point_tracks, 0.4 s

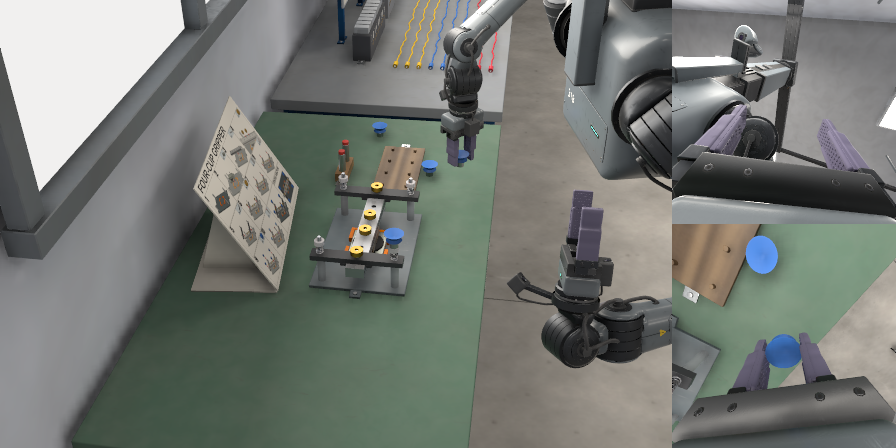R 305 -164 2158, 4 82 56, 84 -34 43, 40. L 364 -25 1277, 4 -96 -28, -14 27 -95, 94. Base. Camera 1191, -4 -83 -56
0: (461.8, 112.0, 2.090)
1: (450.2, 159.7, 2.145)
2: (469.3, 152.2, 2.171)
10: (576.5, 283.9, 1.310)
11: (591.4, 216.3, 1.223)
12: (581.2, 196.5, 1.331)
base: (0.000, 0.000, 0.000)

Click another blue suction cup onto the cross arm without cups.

0: (434.1, 107.2, 2.003)
1: (429.5, 154.6, 2.066)
2: (436.7, 151.8, 2.075)
10: (576.5, 283.8, 1.310)
11: (591.4, 216.3, 1.223)
12: (581.2, 196.4, 1.331)
